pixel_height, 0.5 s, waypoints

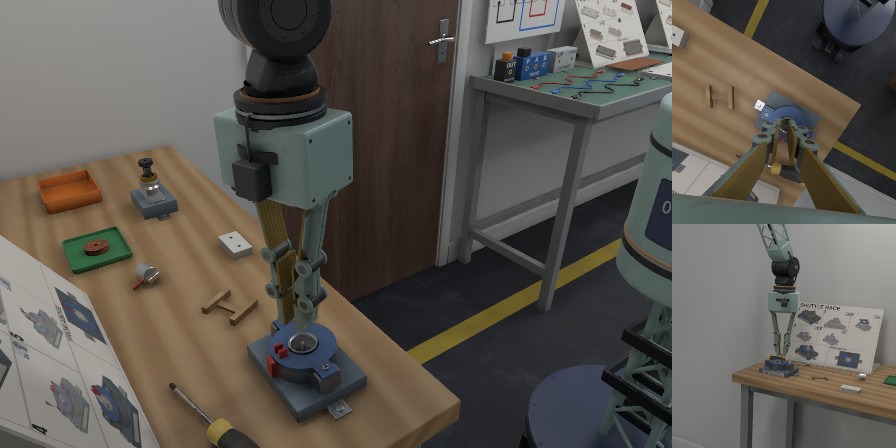R -56 388 492, 0 100 0, 82 0 -57, 14. Base. Camera 487, -1 49 87, 100 2 0

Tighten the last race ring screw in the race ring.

R290300098500411500500 B500500500
